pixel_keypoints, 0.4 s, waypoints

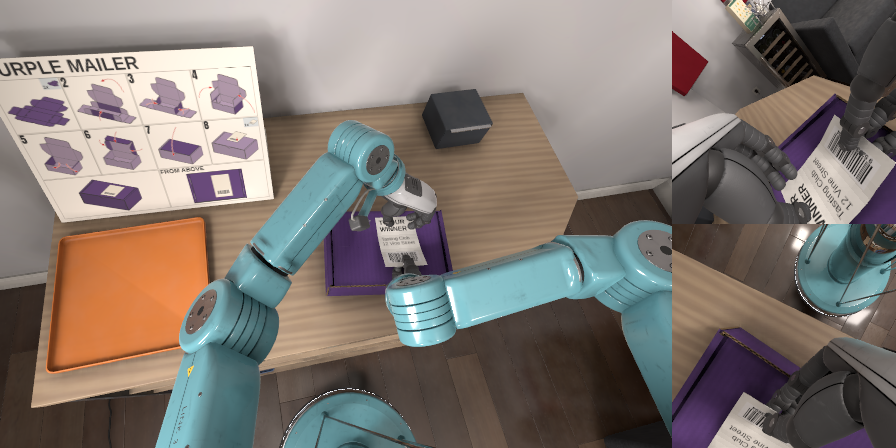R 123 73 633, 9 -58 81, -8 81 58, 0, tips 15 38 124, 22 50 125, 4 51 125. L 121 -5 655, -9 41 91, -100 1 -10, 24, tips 15 -27 124, 21 -67 126, 4 -67 125. Base. Camera 694, 8 -41 -91

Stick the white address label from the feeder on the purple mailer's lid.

R573639500569551498567568503t500504499i499497499m500499500 L578457537547502531573502531t500500500i500500500m500500500 B500500500
